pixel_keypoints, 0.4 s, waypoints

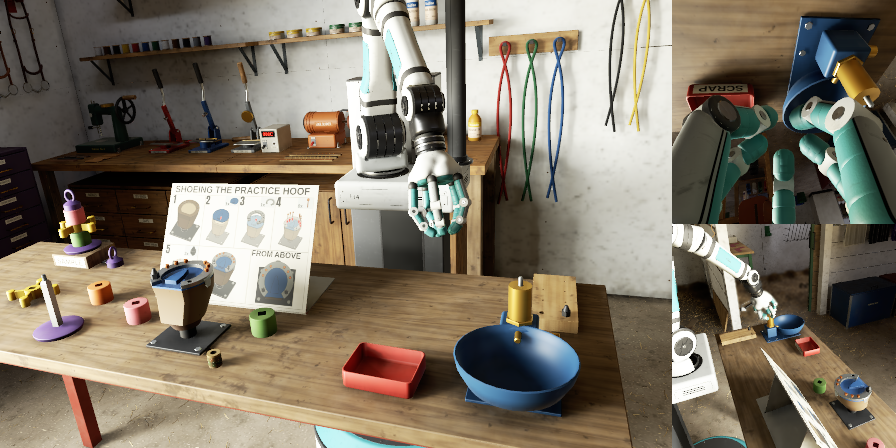R 209 8 1041, 14 98 -11, 27 -15 -95, 28, tips 0 -22 147, 20 -7 146, 13 18 146, -13 18 147, -21 -7 147. Base. Camera 596, -9 -94 -33

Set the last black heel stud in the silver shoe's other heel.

R650423483651516483674511505t500500500i500500500m500500500r500500500l500500500 B500500500
